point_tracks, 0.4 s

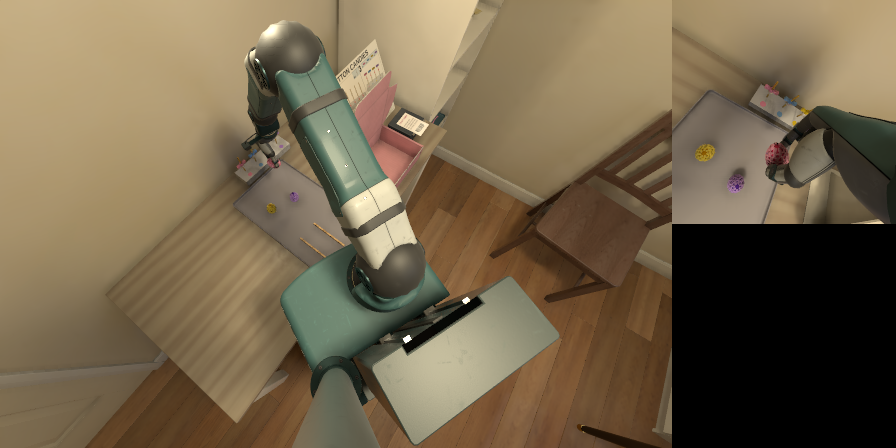R -216 -216 938, 25 64 73, -56 -52 64, 16, tips 15 24 124, 16 66 126, 6 44 67. Base. Head -30 66. Camera 943, 0 -41 -91
0: (256.2, 129.2, 0.851)
1: (274.4, 162.1, 0.927)
2: (270.0, 158.2, 0.950)
3: (0.015, 0.024, 0.124)
4: (0.016, 0.066, 0.126)
5: (0.006, 0.044, 0.067)
base: (0.000, 0.000, 0.000)
head: (-0.515, 1.148)

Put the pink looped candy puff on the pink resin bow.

0: (250.9, 121.9, 0.847)
1: (255.7, 153.9, 0.940)
2: (254.6, 149.8, 0.950)
3: (0.015, 0.029, 0.123)
4: (0.016, 0.062, 0.124)
5: (0.006, 0.045, 0.067)
